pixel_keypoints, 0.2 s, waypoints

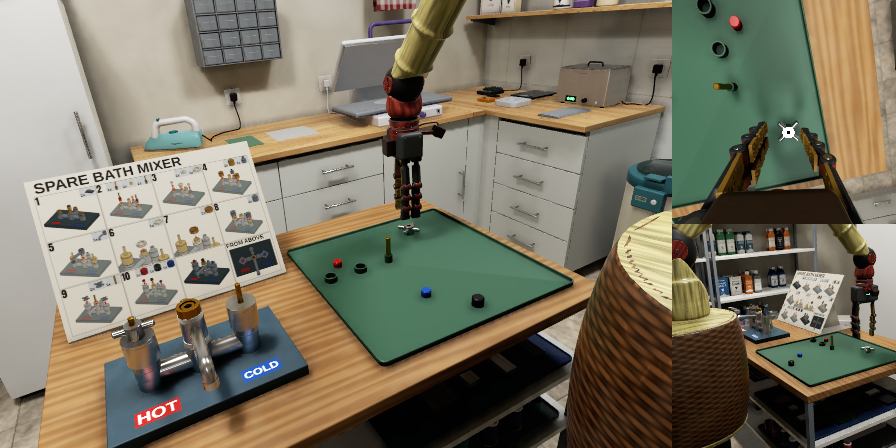R 162 -44 1012, 7 91 42, -25 -39 89, 52. Base. Camera 486, -7 -90 -42

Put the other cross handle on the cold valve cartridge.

R571403513577483515564467513 B500500500
